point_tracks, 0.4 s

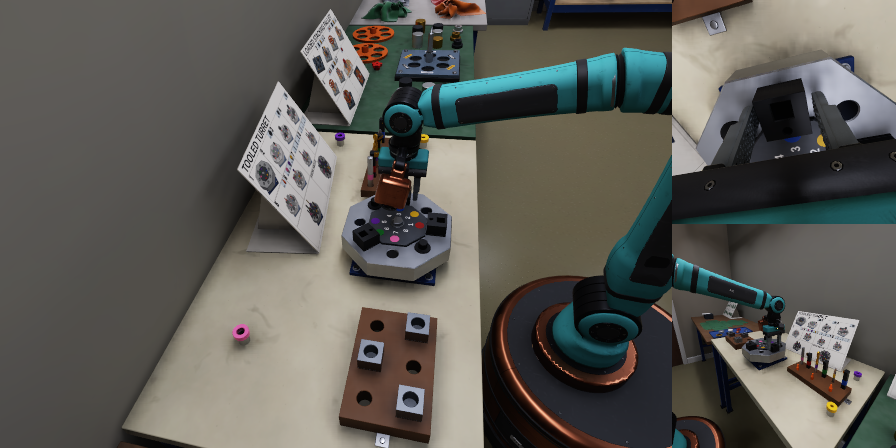R 164 -76 1021, 8 71 70, 97 10 -21, 55. Camera 1573, -7 -72 -69
0: (402.7, 152.2, 0.938)
1: (385.8, 191.2, 1.029)
2: (416.1, 193.8, 1.013)

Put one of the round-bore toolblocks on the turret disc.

0: (403.8, 146.6, 0.893)
1: (385.5, 187.8, 0.985)
2: (418.4, 190.6, 0.969)
